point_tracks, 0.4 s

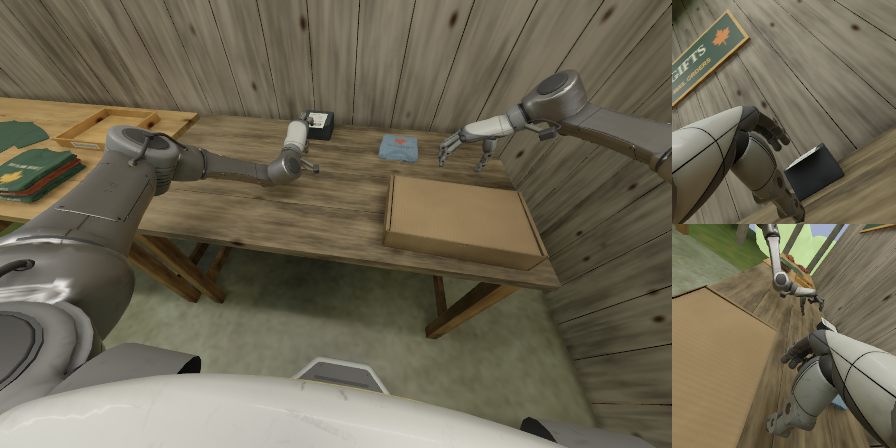R 364 -173 656, -5 61 79, -94 -29 17, 81, tips 11 2 133, 25 100 135, 7 100 135, -12 100 132. L -101 -332 825, 13 -34 93, -8 93 35, 79, tips 9 10 133, 26 -86 136, 7 -85 135, -11 -43 71. Base. Head 9 52. Camera 536, 0 -62 -79
0: (482.4, 125.0, 0.561)
1: (477.3, 168.3, 0.648)
2: (441.5, 159.9, 0.665)
3: (0.011, 0.002, 0.133)
4: (0.025, 0.100, 0.135)
5: (0.007, 0.100, 0.135)
6: (-0.012, 0.100, 0.132)
10: (298.5, 131.5, 0.713)
11: (307.2, 147.0, 0.842)
12: (308.2, 118.1, 0.808)
13: (0.009, 0.010, 0.133)
14: (0.026, -0.086, 0.136)
15: (0.007, -0.085, 0.135)
16: (-0.011, -0.043, 0.071)
base: (0.000, 0.000, 0.000)
head: (0.150, 0.900)

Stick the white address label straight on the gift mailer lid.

10: (300.2, 131.0, 0.734)
11: (308.4, 143.8, 0.860)
12: (309.1, 119.5, 0.829)
13: (0.010, 0.000, 0.134)
14: (0.025, -0.080, 0.136)
15: (0.007, -0.080, 0.135)
16: (-0.011, -0.043, 0.072)
